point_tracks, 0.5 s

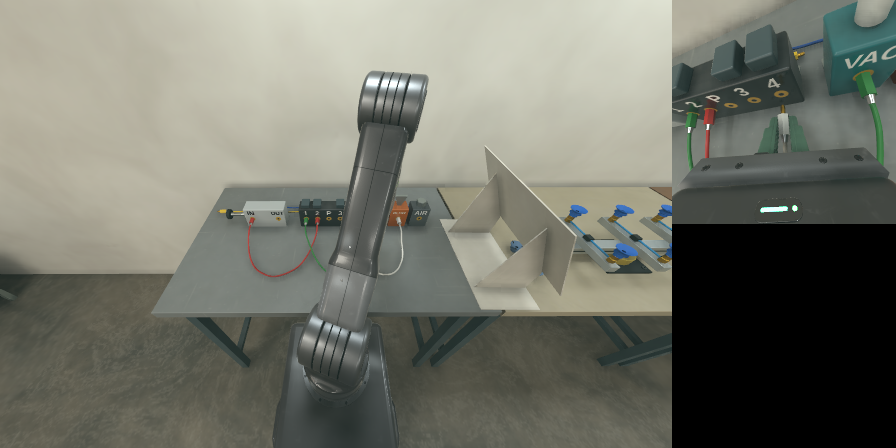R 68 11 917, -21 5 98, 96 19 20, 14. Base. Head 0 45. Camera 707, 0 -71 -71
0: (361.0, 224.5, 0.800)
1: (347.6, 224.9, 0.914)
2: (355.6, 226.5, 0.920)
base: (0.000, 0.000, 0.000)
head: (0.001, 0.782)

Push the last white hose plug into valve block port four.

0: (360.3, 219.9, 0.816)
1: (348.9, 221.2, 0.931)
2: (353.4, 222.1, 0.935)
